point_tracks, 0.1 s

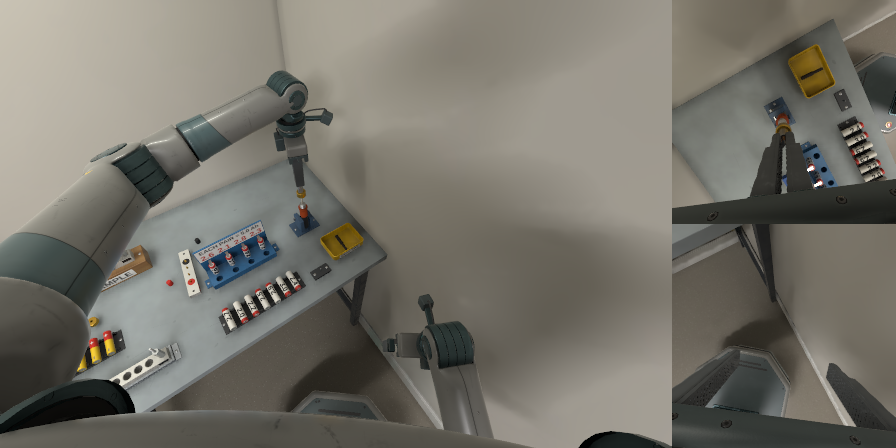R 197 317 744, 1 41 91, 100 3 -2, 128. L -104 -124 823, 0 60 80, 25 78 -58, 7. Base. Camera 825, 0 -59 -81
0: (424.6, 345.3, 0.634)
1: (382.7, 345.5, 0.745)
2: (440.7, 347.6, 0.742)
10: (293.5, 144.9, 0.726)
11: (299.2, 182.5, 0.815)
12: (297.5, 176.0, 0.830)
base: (0.000, 0.000, 0.000)

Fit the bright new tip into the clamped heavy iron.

0: (424.6, 345.4, 0.634)
1: (382.7, 345.6, 0.745)
2: (440.7, 347.6, 0.742)
10: (293.3, 146.1, 0.731)
11: (299.0, 182.4, 0.822)
12: (297.5, 177.6, 0.834)
